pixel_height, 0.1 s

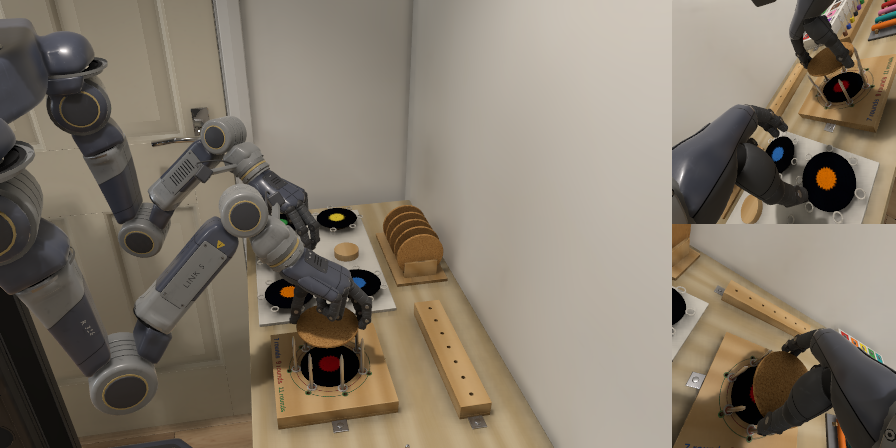R -27 583 698, 0 100 1, 100 0 -7, 94, tips 15 -8 124, 23 100 126, 6 101 125, -10 41 58, -22 41 53. L -104 562 896, 13 99 -10, -85 16 50, 78, tips 15 0 125, 24 -93 126, 7 -93 126, -10 -40 66, -21 -39 59. Base. Camera 704, -1 50 86, 100 3 0

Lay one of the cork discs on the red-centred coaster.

R327317121500500500485t499507501m500495500r500500500l500500500 L286246134507494510508t500505500i500495500m500495500l500500500 B500500500
